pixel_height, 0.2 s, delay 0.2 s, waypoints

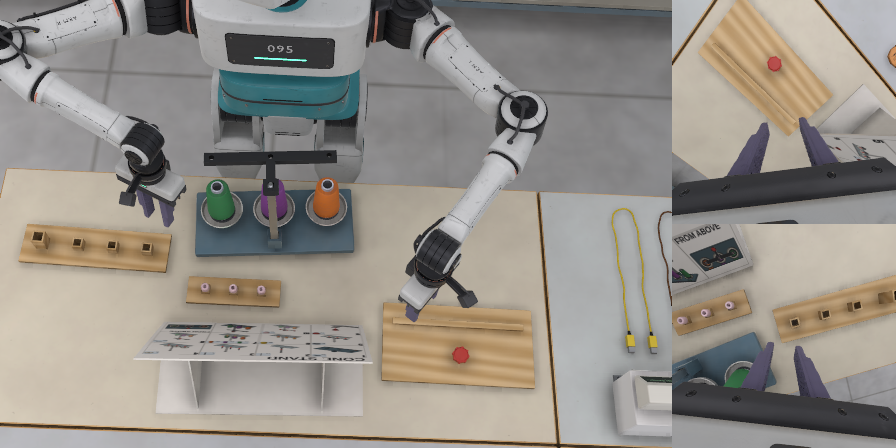R -310 1547 724, -4 100 -8, -89 0 46, 36. L 226 1528 530, 2 100 -1, -64 0 -77, 52. Base. Camera 1677, 3 91 42, 100 -4 0

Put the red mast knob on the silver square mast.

R158214129 L461345087501471502500 B500500500
